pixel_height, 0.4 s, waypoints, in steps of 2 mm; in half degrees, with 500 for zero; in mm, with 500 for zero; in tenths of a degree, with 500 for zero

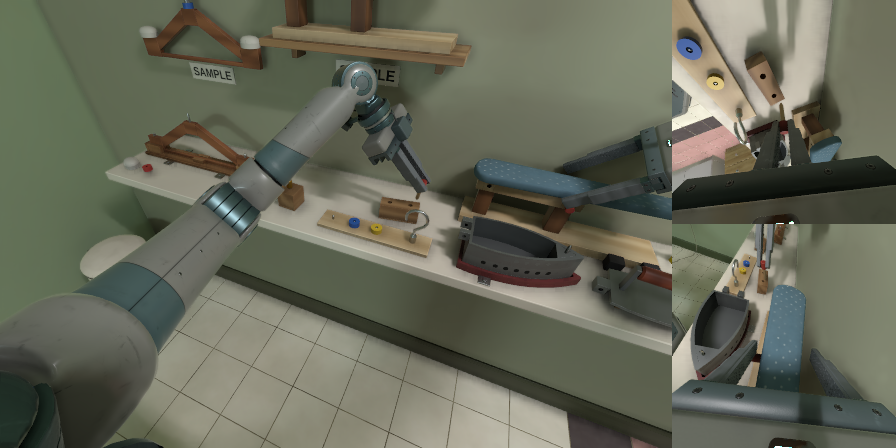R 487 365 551, -58 69 43, 41 -21 89, 98. L 190 390 591, 61 79 -8, 44 -25 86, 15. Base. Camera 1322, 0 65 76, 100 0 0

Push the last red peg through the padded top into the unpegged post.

R530174479500500500500 L436186470534522506485 B500500500
